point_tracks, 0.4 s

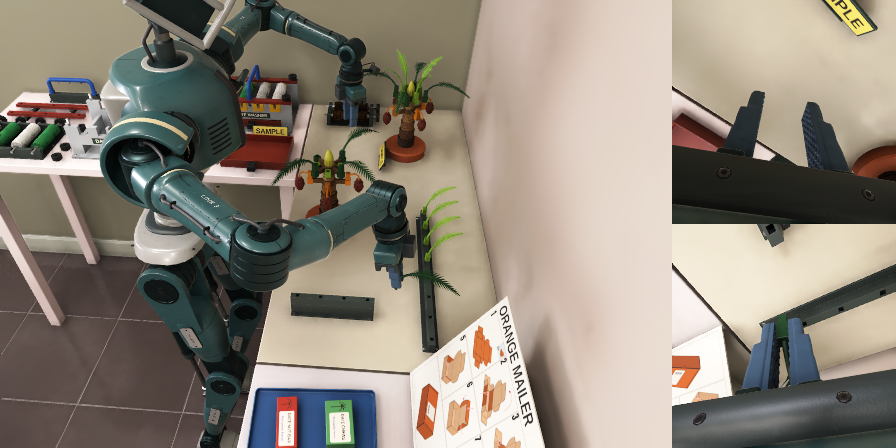R 127 115 1107, 17 78 61, 30 -63 72, 10. L 43 -313 1581, 0 74 67, 39 62 -68, 35. Base. Camera 1823, 0 -75 -66
0: (390.2, 234.3, 1.034)
1: (394.5, 283.3, 1.096)
2: (397.7, 273.2, 1.118)
10: (350.2, 80.8, 1.501)
11: (353.1, 122.5, 1.563)
12: (345.6, 113.6, 1.600)
base: (0.000, 0.000, 0.000)

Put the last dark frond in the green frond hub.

0: (378.5, 193.6, 1.049)
1: (378.0, 245.0, 1.110)
2: (385.4, 241.1, 1.119)
10: (350.3, 80.8, 1.501)
11: (353.1, 122.5, 1.563)
12: (345.6, 113.6, 1.600)
